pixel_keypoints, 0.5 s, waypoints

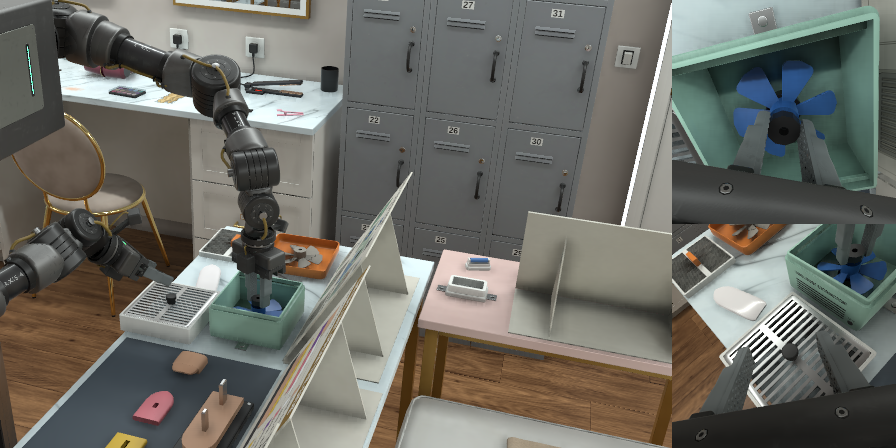R -360 98 1589, 56 39 73, 63 36 -68, 60. L -160 152 1621, -4 90 44, 74 32 -59, 28. Camera 917, 5 -90 -44

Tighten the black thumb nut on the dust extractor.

R277538500313559500332583500 L422531500420612503423605497
